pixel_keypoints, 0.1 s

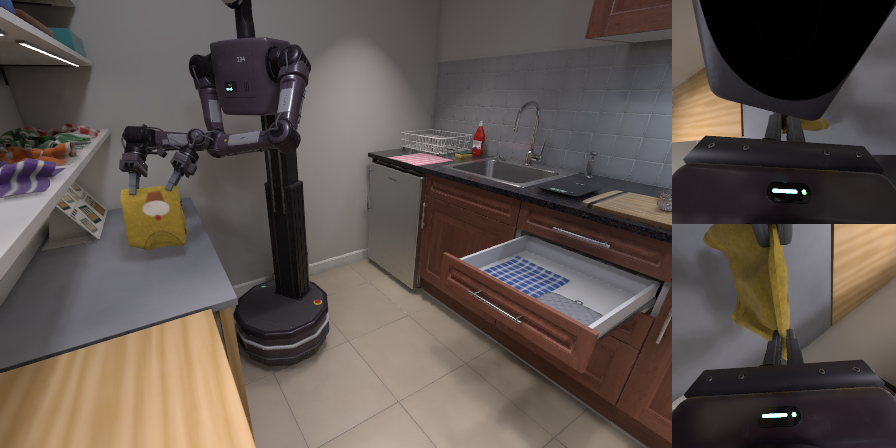R -698 -110 1112, 6 98 -18, 23 -19 -95, 7. L -588 -127 1141, -35 90 -28, -25 20 95, 7. Base. Camera 1356, -2 -92 -39

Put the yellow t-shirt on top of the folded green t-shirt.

R298401510294449492292446501 L347401501330443488328441497 B500500500
